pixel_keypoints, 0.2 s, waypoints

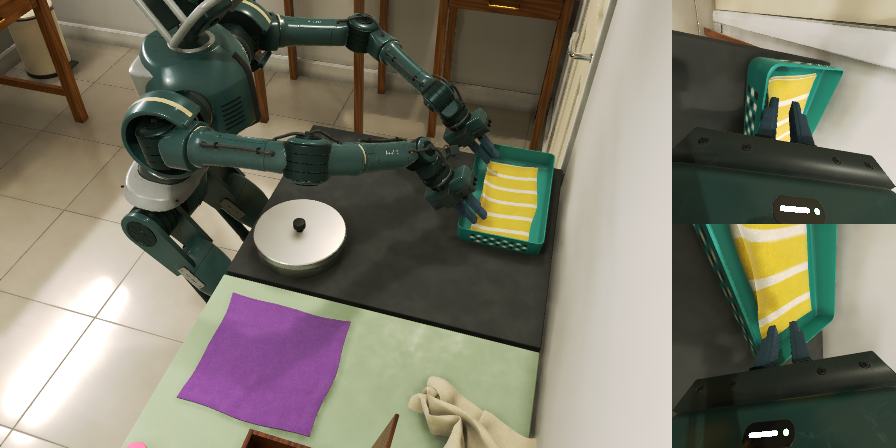R 320 -19 1442, 69 63 35, 67 -37 -65, 17. L 388 -171 1599, 68 64 35, 67 -35 -66, 16. Base. Camera 1057, -2 -71 -70

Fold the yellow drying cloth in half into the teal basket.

R604429497 L622344497658389496644400499 B500500500
